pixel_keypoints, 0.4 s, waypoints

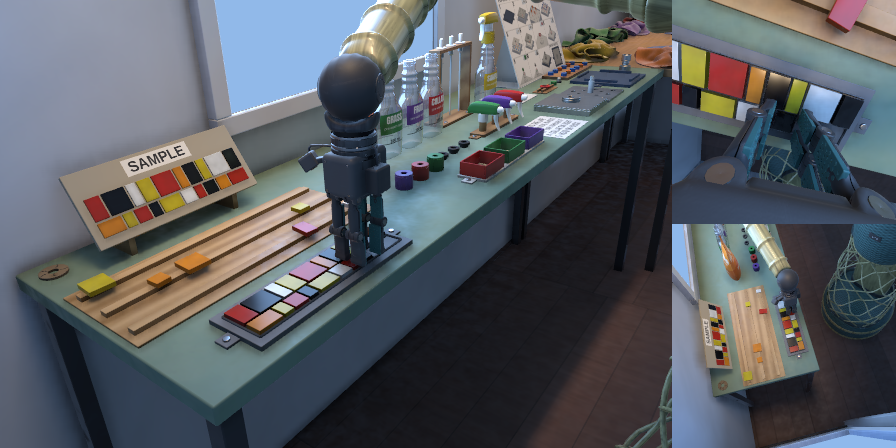R 35 30 823, 7 90 43, 64 -37 68, 32. Camera 414, -7 -90 -43

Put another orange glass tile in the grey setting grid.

R511409495504535493527513497
